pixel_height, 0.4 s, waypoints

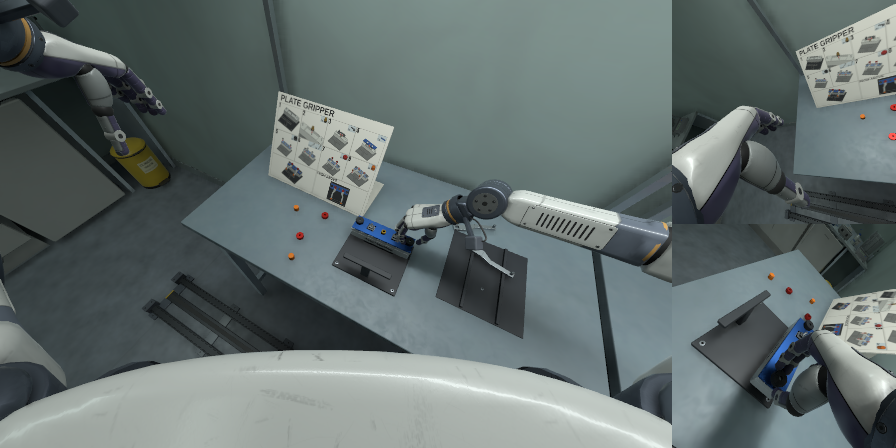R 210 539 325, 0 100 0, -95 0 32, 25, tips 12 25 124, 23 64 126, 6 65 126, -10 43 56, -22 42 51. L -331 214 354, 0 100 0, -1 0 -100, 96, tips 15 12 123, 21 -106 124, 4 -106 125, -13 -107 122, -28 -104 102. Camera 627, 0 82 58, 100 0 0

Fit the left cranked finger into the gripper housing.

R411237100500500500507t503498500i501506499m500506499r500498506l501497506 L139125413
